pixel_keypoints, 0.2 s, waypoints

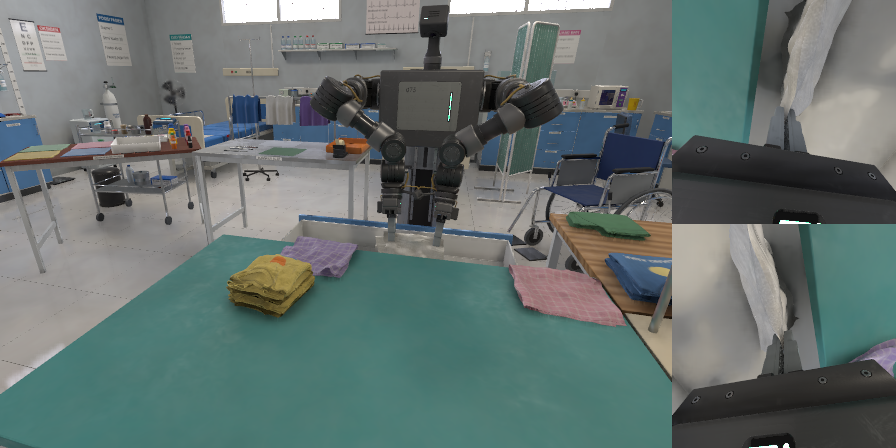R 175 42 1173, -1 100 2, -27 1 -96, 3. L 306 56 1139, -17 98 7, 24 -2 97, 3. Base. Camera 1277, 0 -93 -37

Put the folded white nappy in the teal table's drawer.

R556467521555522517555523525 L606473521599530518599529526 B500500500
